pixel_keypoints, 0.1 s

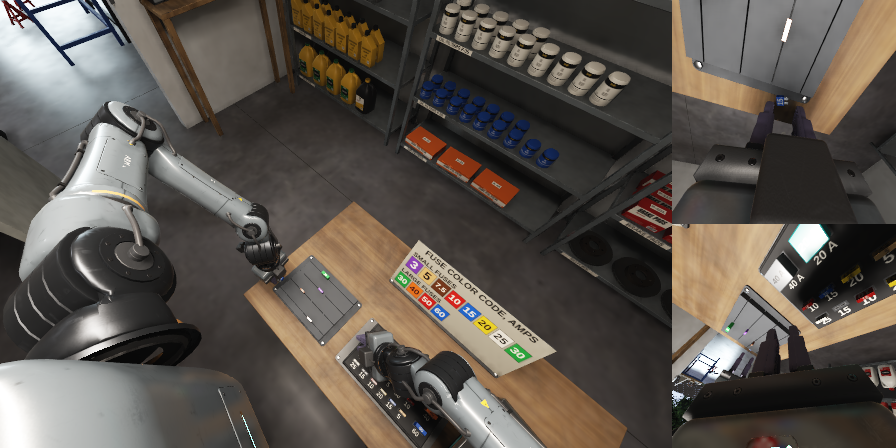R 71 308 711, -31 15 94, 8 99 -13, 17. L -188 163 875, 0 48 88, -61 70 -38, 29. Base. Camera 892, 0 -48 -88

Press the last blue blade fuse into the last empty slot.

R548694503520656491524675505 L432555500 B500500500
